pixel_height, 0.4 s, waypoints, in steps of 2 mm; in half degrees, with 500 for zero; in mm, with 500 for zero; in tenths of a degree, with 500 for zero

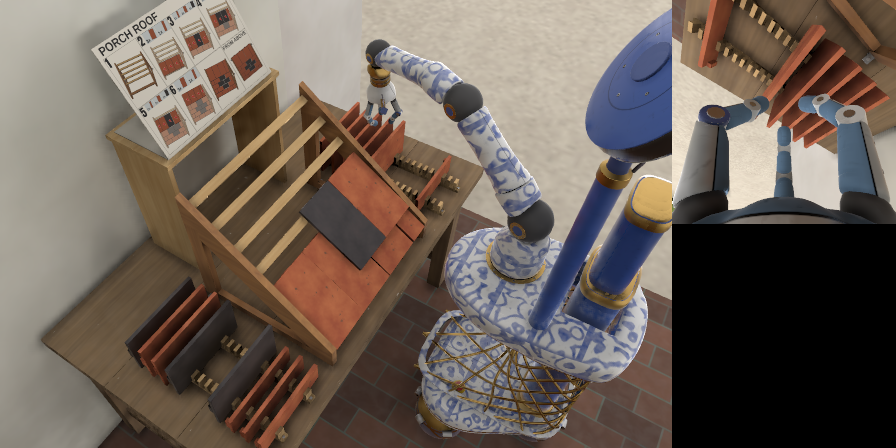R 131 1207 1413, 9 99 7, -89 5 45, 40, tips 0 -28 147, 24 14 146, -24 14 146. Base. Camera 2173, -1 78 63, 100 1 0

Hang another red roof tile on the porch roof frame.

R390127441492512512499t500500500i500500500m500501500 B500500500
